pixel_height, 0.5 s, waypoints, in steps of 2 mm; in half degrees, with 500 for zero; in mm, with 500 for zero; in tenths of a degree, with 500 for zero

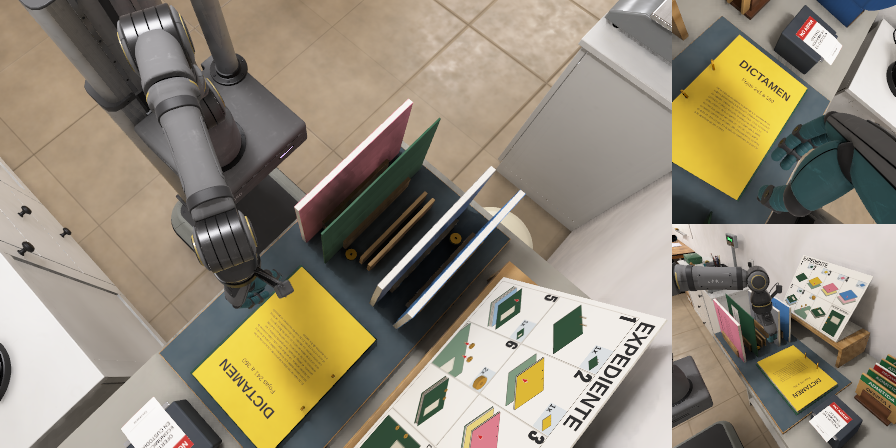R -110 765 136, 47 84 27, -67 53 -52, 25, tips 12 20 104, 20 58 105, 6 58 105. Base. Camera 1833, 0 95 30, 100 0 0

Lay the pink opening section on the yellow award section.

R297236554468417522500t500500500i500500500m500500500 B500500500
